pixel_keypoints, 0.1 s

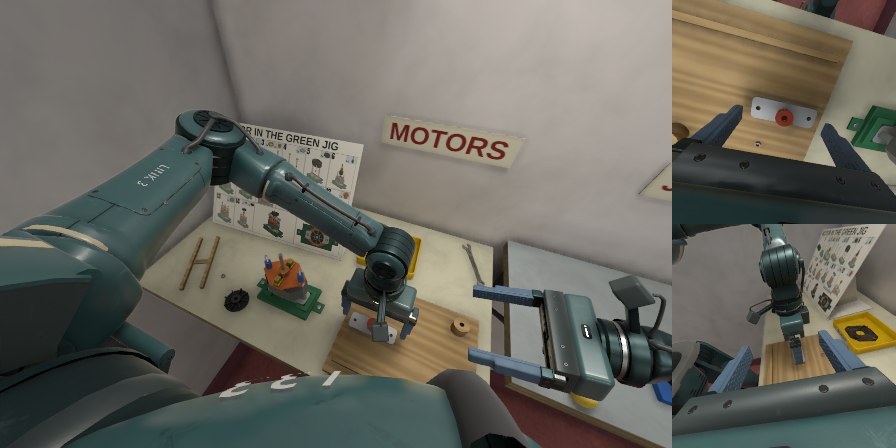R 204 138 364, -87 -5 50, 42 -63 66, 92. L 78 194 521, -1 72 69, -91 -29 29, 110. Base. Head 24 44. Camera 552, 0 -72 -69

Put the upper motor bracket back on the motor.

R757679500 L545592502508623502569661502 B500500500 E500500
